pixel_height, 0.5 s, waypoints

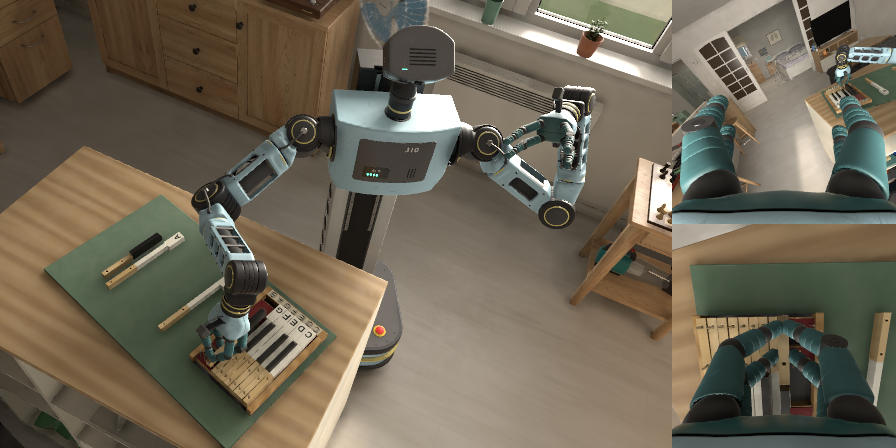R -123 1096 538, -24 93 -26, -76 -2 65, 0, tips 18 -7 130, 19 5 131, -19 11 130, -19 -12 131. L 532 744 874, -60 8 -79, -70 42 58, 112, tips 19 66 131, 19 -66 131, -19 -66 131, -19 66 131. Base. Camera 1184, 9 76 64, 99 -12 0

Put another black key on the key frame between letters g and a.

R218352073499500502500t500515492i500477486m500478488r500523488 L536150440500500500500 B500500500
